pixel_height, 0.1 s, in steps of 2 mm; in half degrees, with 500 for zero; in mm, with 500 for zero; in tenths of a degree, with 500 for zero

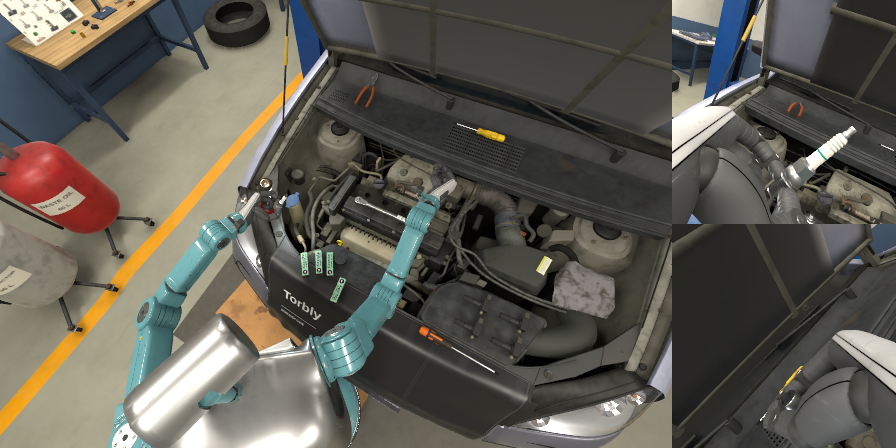R 287 864 675, -8 9 99, 100 0 8, 0, tips 16 43 123, 17 51 124, 7 45 62. L -224 839 524, 87 46 14, 13 6 -99, 2, tips 17 -34 106, 19 -57 107, 7 -45 63. Base. Camera 2006, -6 88 48, 100 7 0

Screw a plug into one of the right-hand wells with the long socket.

R437167570500500500500t506534480i508467478m500500500 L282206584500500500498t501494497i501505498m500500500 B500500500
